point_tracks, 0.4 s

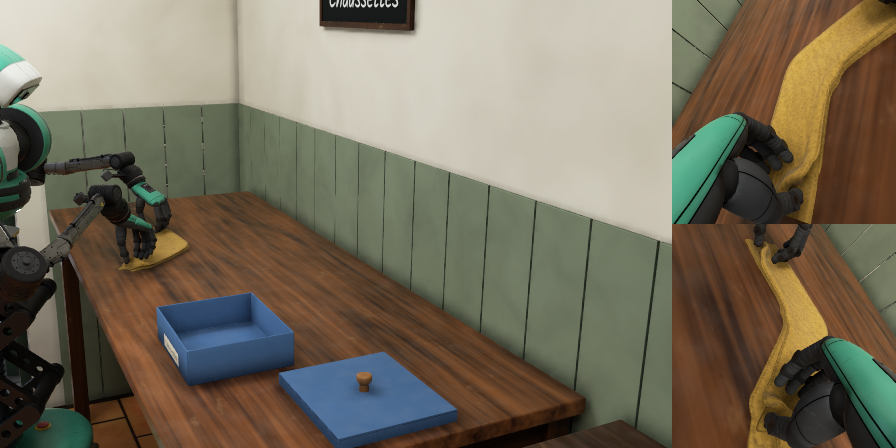R -546 86 2068, -1 96 27, 41 -25 88, 29, tips 15 25 125, 21 69 126, 4 68 126, -13 69 122, -28 69 109. L -560 11 2339, -2 96 27, -93 -12 35, 28, tips 15 -25 124, 21 -68 125, 4 -68 125, -13 -68 121, -28 -69 109. Base. Camera 661, 1 -96 -27
0: (128.5, 211.8, 2.036)
1: (125.6, 257.6, 2.047)
2: (137.3, 252.5, 2.090)
3: (0.015, 0.025, 0.125)
4: (0.021, 0.069, 0.126)
5: (0.004, 0.068, 0.126)
6: (-0.013, 0.069, 0.122)
7: (-0.028, 0.069, 0.109)
10: (148.6, 188.1, 2.306)
11: (143.6, 225.6, 2.347)
12: (157.0, 227.6, 2.330)
13: (0.015, -0.025, 0.124)
14: (0.021, -0.068, 0.125)
15: (0.004, -0.068, 0.125)
16: (-0.013, -0.068, 0.121)
17: (-0.028, -0.069, 0.109)
base: (0.000, 0.000, 0.000)

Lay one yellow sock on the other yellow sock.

0: (128.0, 208.6, 2.033)
1: (125.1, 254.5, 2.045)
2: (136.8, 249.5, 2.087)
4: (0.021, 0.068, 0.126)
7: (-0.027, 0.071, 0.109)
10: (148.5, 185.9, 2.304)
11: (143.5, 223.5, 2.346)
12: (156.9, 225.5, 2.329)
13: (0.015, -0.025, 0.125)
14: (0.021, -0.069, 0.126)
16: (-0.012, -0.069, 0.121)
17: (-0.028, -0.071, 0.109)
